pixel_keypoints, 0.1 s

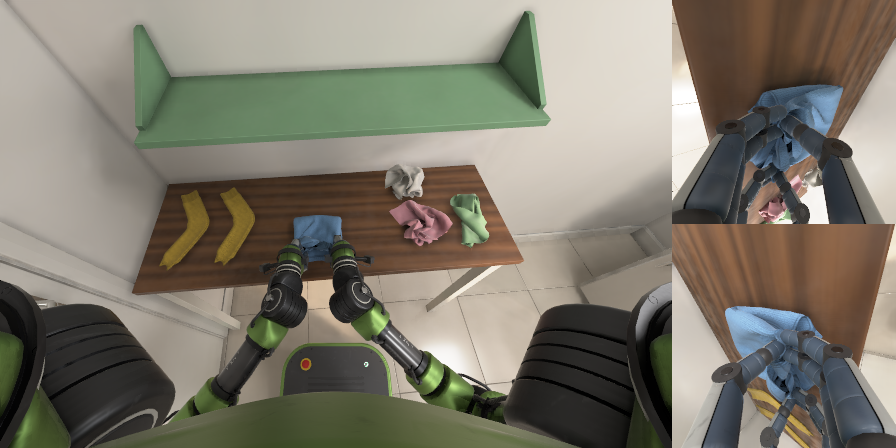R -3 78 755, -16 -8 98, -1 100 8, 0, tips 0 -8 146, 12 5 146, -12 5 147. L -105 85 751, 6 -9 99, -14 -99 -8, 0, tips 0 5 146, 12 -6 147, -12 -7 146. Base. Camera 1531, 0 -52 -85

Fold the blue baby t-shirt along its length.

R505551502498530501498545502t500524486i500483491m500481490 L455556503t500474485i500519490m500519491
